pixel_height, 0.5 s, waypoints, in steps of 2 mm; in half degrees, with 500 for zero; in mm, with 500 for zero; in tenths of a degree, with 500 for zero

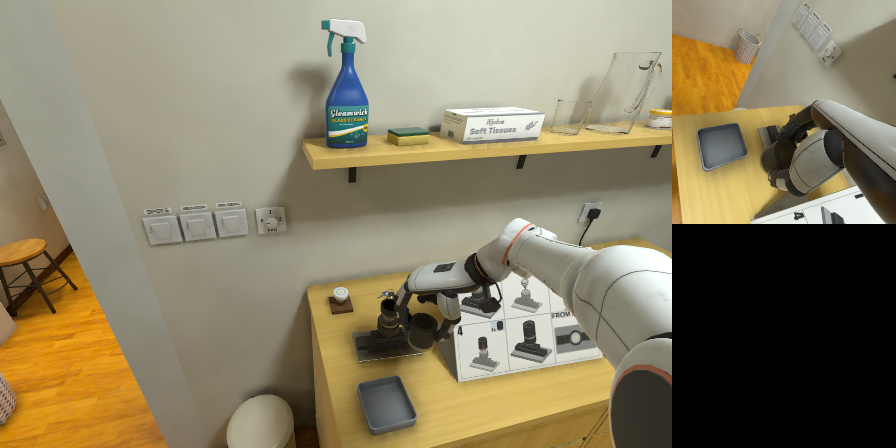R 200 543 507, 0 100 0, -80 0 60, 50, tips 21 31 177, 34 101 178, 9 103 178, -14 61 79, -31 60 72. Base. Camera 1599, 0 48 88, 100 0 0

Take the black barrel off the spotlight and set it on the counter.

R441372490500552499485t502526494i498488497m500485496r500500500l501500500 B500500500
